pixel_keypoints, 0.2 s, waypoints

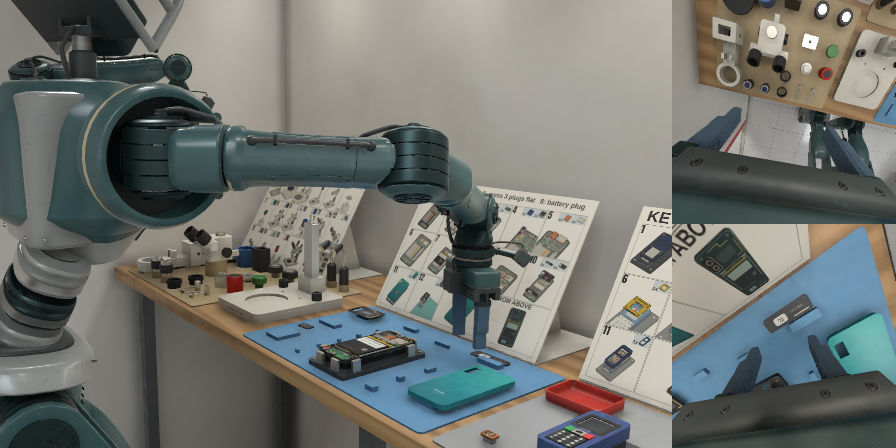R 223 186 1132, -1 99 17, 28 16 -95, 63. L -358 -145 1549, -1 99 17, 60 14 -79, 110. Base. Camera 415, 1 -99 -17

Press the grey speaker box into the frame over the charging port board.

R649569498627659502668686495 L343326500 B500500500
